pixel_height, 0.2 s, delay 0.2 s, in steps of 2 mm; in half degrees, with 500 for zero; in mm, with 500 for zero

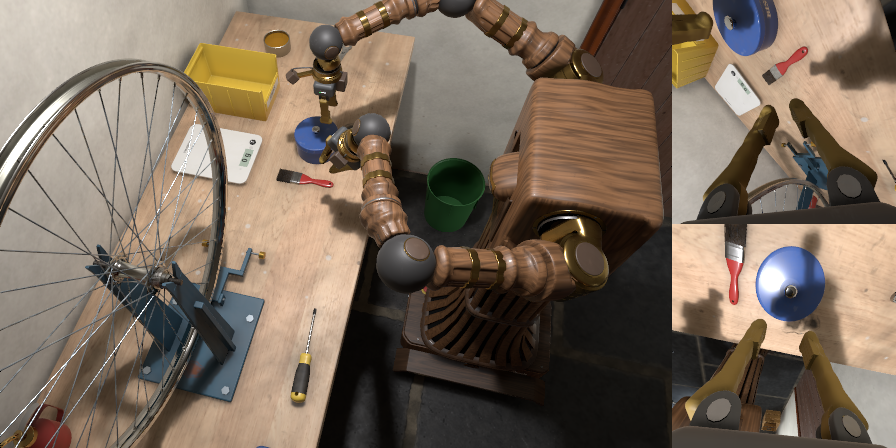R -42 949 862, -1 100 0, 24 0 97, 44. L -36 934 687, -41 86 30, 70 51 -50, 16. Camera 1998, -2 87 49, 100 3 0

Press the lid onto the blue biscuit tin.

R328108525500500499501 L329161532
